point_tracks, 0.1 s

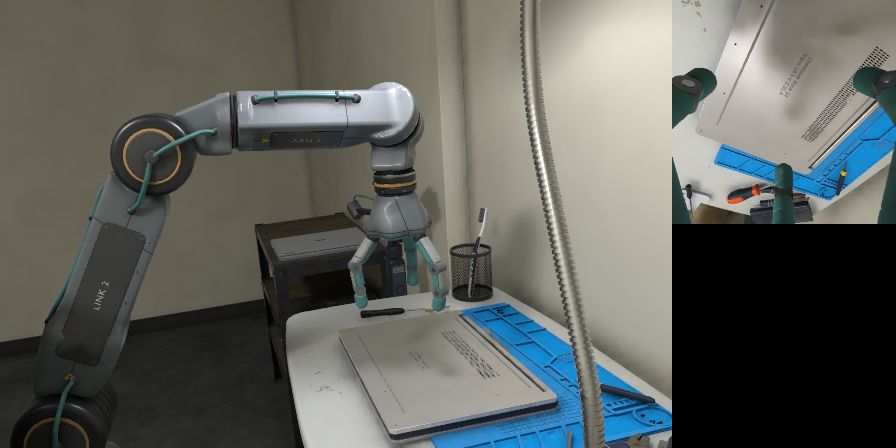R 99 100 880, 10 97 23, 98 -14 17, 111, tips 0 -63 147, 55 32 147, -55 31 147. Camera 442, -9 -97 -23
0: (396.5, 211.3, 0.853)
1: (359.5, 298.1, 0.869)
2: (444.8, 283.9, 0.891)
3: (0.000, -0.063, 0.147)
4: (0.055, 0.032, 0.147)
5: (-0.055, 0.031, 0.147)

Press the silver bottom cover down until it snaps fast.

0: (393.1, 206.5, 0.851)
1: (354.8, 293.6, 0.867)
2: (442.2, 279.6, 0.890)
3: (0.000, -0.065, 0.147)
4: (0.056, 0.033, 0.147)
5: (-0.056, 0.032, 0.147)
